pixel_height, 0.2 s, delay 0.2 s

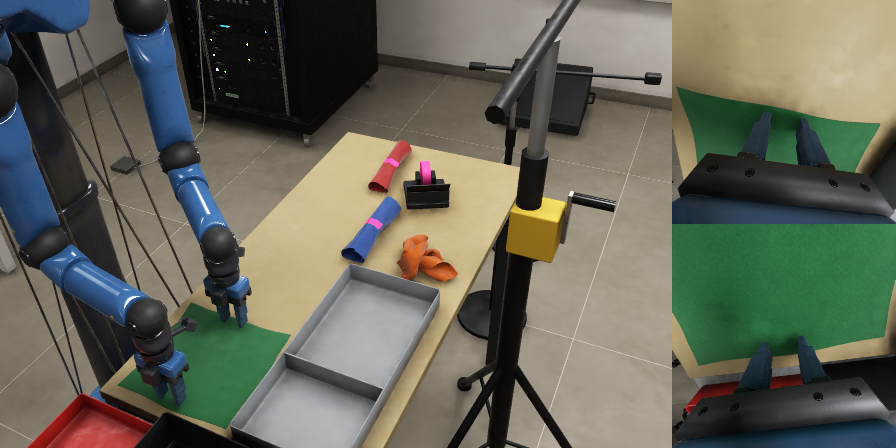R -414 1139 940, 0 100 0, 90 0 -43, 37. L -308 1141 1161, 0 100 0, 90 0 -43, 37. Base. Camera 1165, -4 60 80, 100 6 0

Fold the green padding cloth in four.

R171397013500500500500 L234320011500500500500 B500500500
